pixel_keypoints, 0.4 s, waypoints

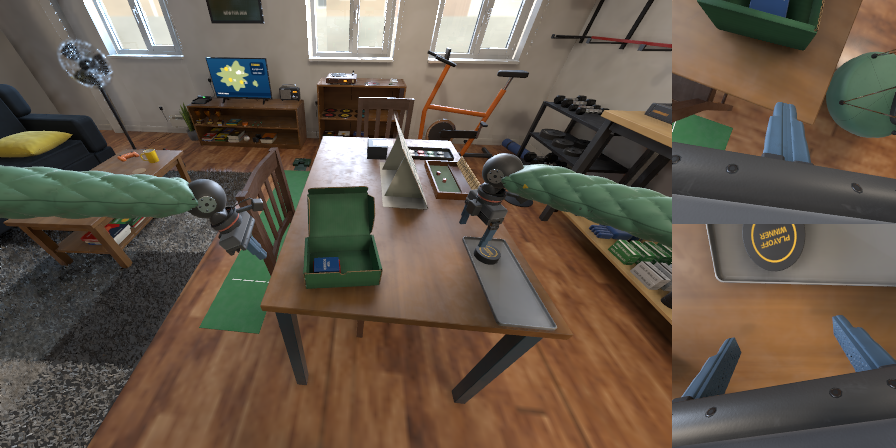R 426 23 767, 0 76 65, 15 64 -75, 96. L -206 84 681, 42 67 61, 6 65 -76, 0. Base. Head 0 40. Camera 642, 0 -76 -65

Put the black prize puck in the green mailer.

R672476546645503539668539544 L396500500424550495425539504 B500500500
